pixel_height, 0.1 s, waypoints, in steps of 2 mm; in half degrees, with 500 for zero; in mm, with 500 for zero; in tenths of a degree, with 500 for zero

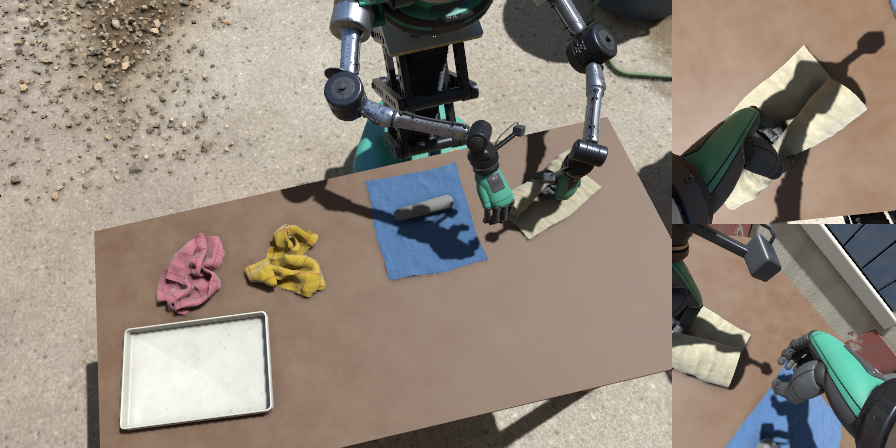R 308 1249 609, -1 100 0, 45 1 -89, 24, tips 15 27 124, 21 66 125, 4 66 125, -13 67 122, -27 69 109. L 457 1329 718, -37 72 59, -34 -69 63, 18, tips 17 -27 125, 21 -61 126, 4 -60 125, -13 -59 122, -28 -57 110. Base. Camera 2154, -6 91 42, 100 7 0

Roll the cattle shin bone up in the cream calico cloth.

R493207452500500500501t500499500i500501500m500501500r500500500l499499500 L539182413509500505485t499490498i500506499m500501500r500502500l501501500 B500500500
